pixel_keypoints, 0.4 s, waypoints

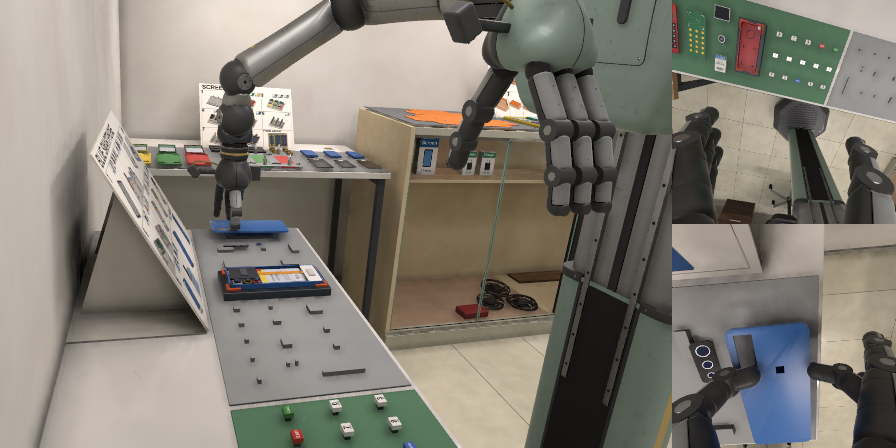R -230 0 1240, -9 95 31, -30 -32 90, 43, tips 0 -32 130, 23 85 142, 0 30 131, -23 84 142. L 154 -46 491, -9 95 30, -44 -31 84, 126, tips 0 76 145, 23 -74 147, 0 -74 147, -23 -74 147. Base. Camera 1282, 9 -95 -30

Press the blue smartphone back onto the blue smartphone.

R397410494397495500395485489t500506498i500494502m500491497r500494502 L701205500622395500741453501 B500500500
